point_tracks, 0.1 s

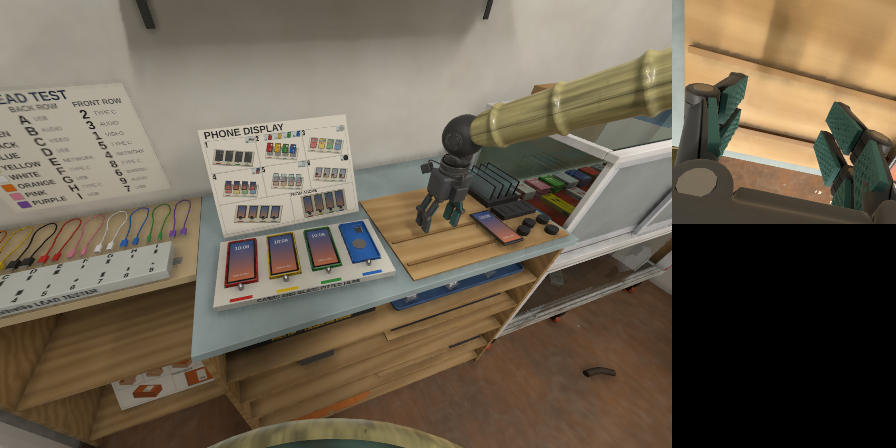R 270 -10 720, 0 76 65, 96 -19 22, 73. Base. Camera 1391, 0 -76 -65
0: (448.4, 180.5, 0.643)
1: (420.6, 222.6, 0.710)
2: (451.0, 216.2, 0.731)
base: (0.000, 0.000, 0.000)

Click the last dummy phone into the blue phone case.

0: (470.3, 178.9, 0.649)
1: (441.1, 220.9, 0.716)
2: (470.6, 214.3, 0.737)
